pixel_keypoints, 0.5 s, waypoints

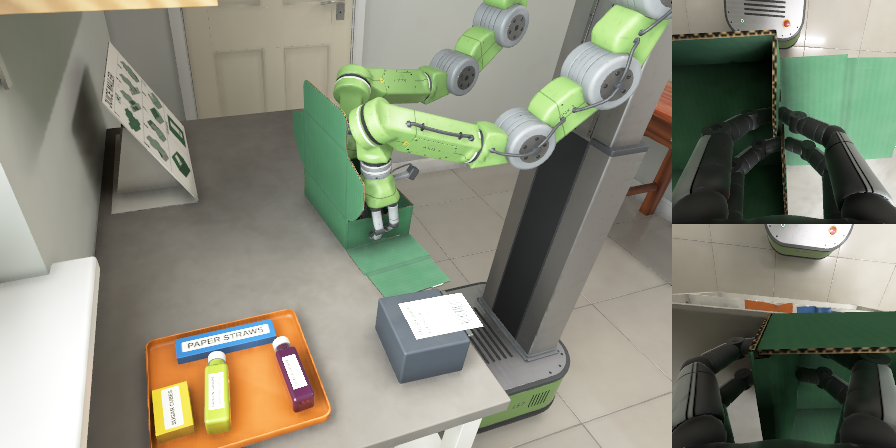R 30 -99 1203, -3 81 59, 43 54 -72, 26, tips 18 -22 129, 18 20 128, -18 20 128, -18 -22 129. L 91 15 1020, 9 77 63, 35 57 -75, 0, tips 19 -1 143, 18 -15 141, -18 -7 139, -18 7 140. Base. Camera 1506, 3 -80 -59

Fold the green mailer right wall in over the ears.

R512373504507434499512441510t500507498i500488496m500488495r500512496 L541442503545517500540507505t500489493i500515494m500509496r500490495 B500500501
